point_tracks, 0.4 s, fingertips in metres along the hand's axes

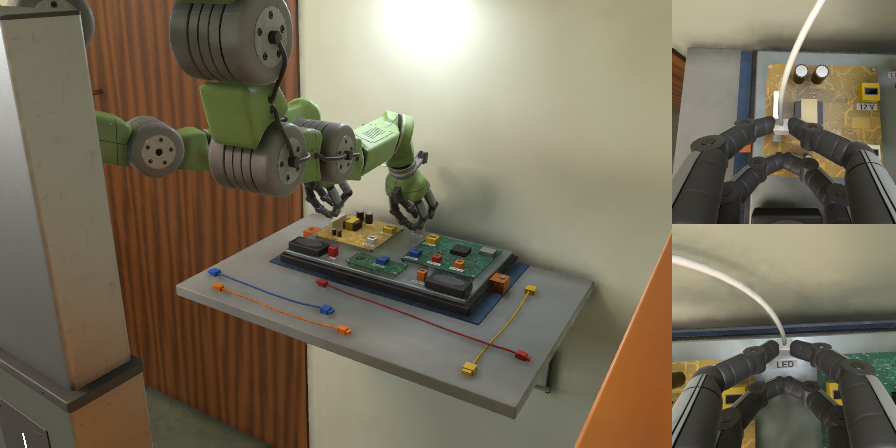R 182 -9 1456, 26 69 68, 82 21 -53, 7, tips 19 -10 146, 18 12 146, -18 4 144, -18 -4 145. L -7 -37 1457, 25 70 67, 83 20 -52, 6, tips 18 9 145, 18 -14 146, -18 -4 145, -18 4 145. Base. Camera 618, 0 -93 -38
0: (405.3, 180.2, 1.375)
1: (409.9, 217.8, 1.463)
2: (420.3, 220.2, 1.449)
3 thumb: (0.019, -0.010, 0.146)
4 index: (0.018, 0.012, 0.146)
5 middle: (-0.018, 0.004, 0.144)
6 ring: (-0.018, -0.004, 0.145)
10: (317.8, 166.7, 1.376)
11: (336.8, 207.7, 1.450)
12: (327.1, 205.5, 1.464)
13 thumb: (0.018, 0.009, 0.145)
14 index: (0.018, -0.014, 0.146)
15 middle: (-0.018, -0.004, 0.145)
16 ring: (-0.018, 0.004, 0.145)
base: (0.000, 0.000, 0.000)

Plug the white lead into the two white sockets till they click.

0: (406.4, 181.7, 1.377)
1: (410.3, 221.9, 1.459)
2: (418.1, 223.8, 1.449)
3 thumb: (0.018, 0.030, 0.115)
4 index: (0.018, -0.042, 0.093)
5 middle: (-0.018, -0.044, 0.094)
6 ring: (-0.018, 0.044, 0.094)
10: (318.0, 166.4, 1.376)
11: (335.7, 207.2, 1.451)
12: (328.4, 205.5, 1.462)
13 thumb: (0.018, -0.029, 0.116)
14 index: (0.018, 0.041, 0.092)
15 middle: (-0.018, 0.044, 0.093)
16 ring: (-0.018, -0.044, 0.093)
